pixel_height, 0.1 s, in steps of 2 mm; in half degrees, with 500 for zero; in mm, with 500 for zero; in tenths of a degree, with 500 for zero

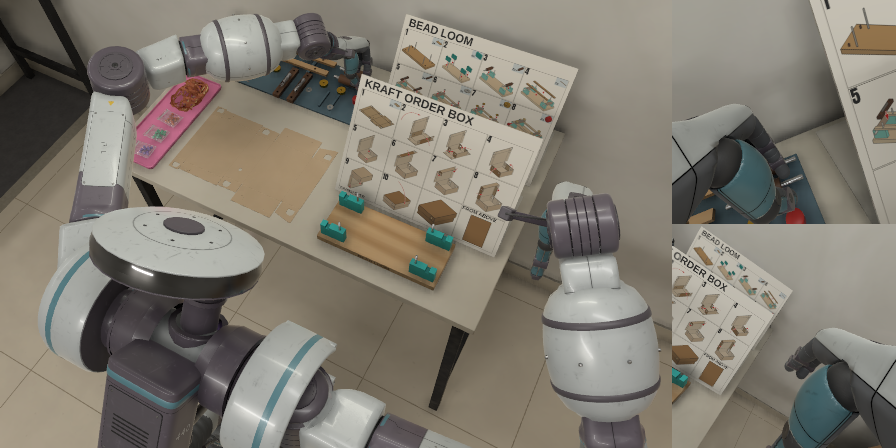R 332 942 547, -1 100 0, 47 0 88, 119, tips 21 -14 152, 30 130 154, 6 130 155. L 16 1204 1200, 22 97 -13, -47 -1 -88, 4, tips 21 -40 153, 24 -76 155, 9 -54 93. Base. Camera 2068, -4 85 53, 100 5 0

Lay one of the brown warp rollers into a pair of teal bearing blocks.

R550237563500500500500t500500500i500500500 L367077430501495499501t500500500i500500500m500500500 B500500500
